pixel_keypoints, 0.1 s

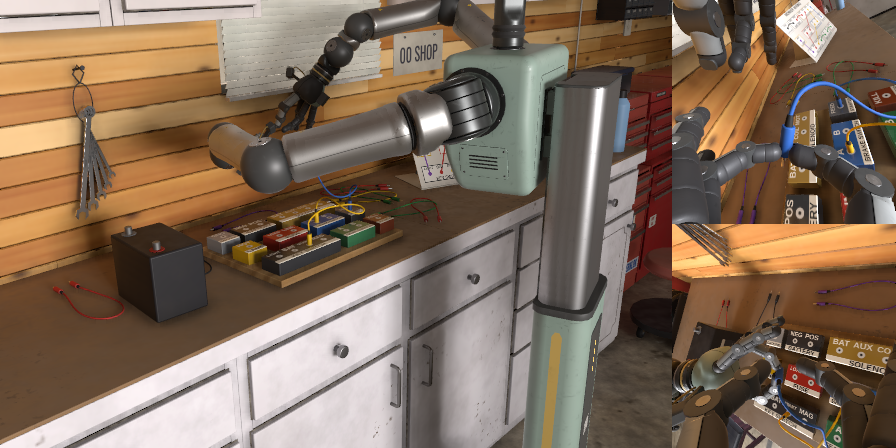R -138 -258 1750, -62 77 15, 38 13 91, 23, tips 0 -22 145, 23 101 131, 0 19 147, -23 100 131. L -154 -162 1733, 40 0 92, 70 64 -31, 5, tips 0 13 129, 23 -77 146, 0 -10 131, -23 -77 146. Base. Camera 658, -2 -94 -33

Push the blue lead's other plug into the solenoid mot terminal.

R472304494439355491446361496t500500500i500502498m500500500r500503497 L416399500442409501438402499t500495498i500500500m500508496r500500500 B500500500
